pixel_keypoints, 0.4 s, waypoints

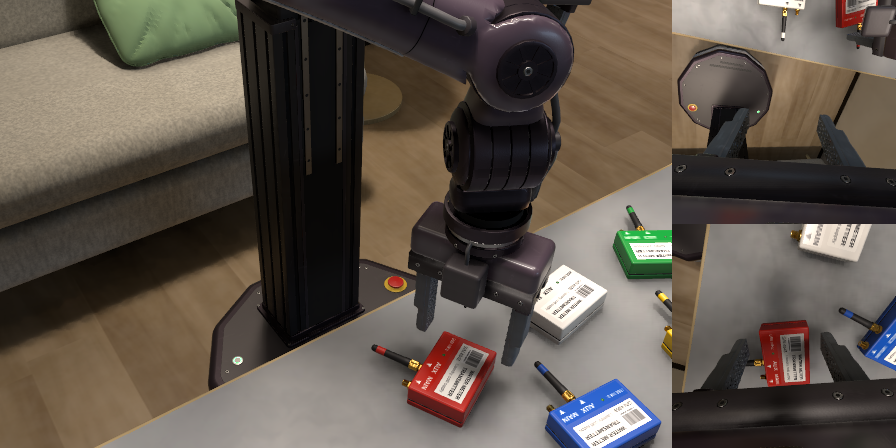R 122 100 697, 0 77 64, 86 32 -39, 74. L 173 -155 745, -27 82 51, -71 19 -68, 70. Camera 570, 0 -77 -64

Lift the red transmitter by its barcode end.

R641553532605679513648706542 L767137512686295494700303471
